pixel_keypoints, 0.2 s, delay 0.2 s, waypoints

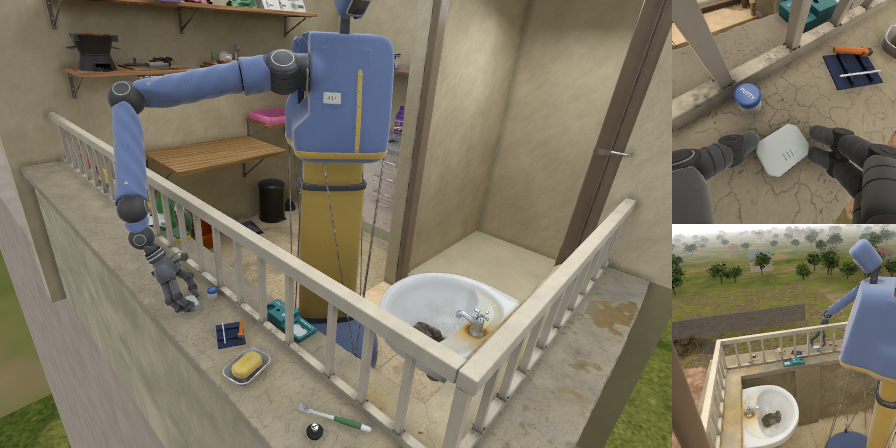R -488 258 1360, 50 81 30, 3 33 -94, 60, tips 0 -43 169, 15 39 168, -15 41 170. Base. Camera 1693, 5 -90 -43

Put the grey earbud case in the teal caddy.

R334571500358605493353618508t500510499i500492497m500493500 B500500500
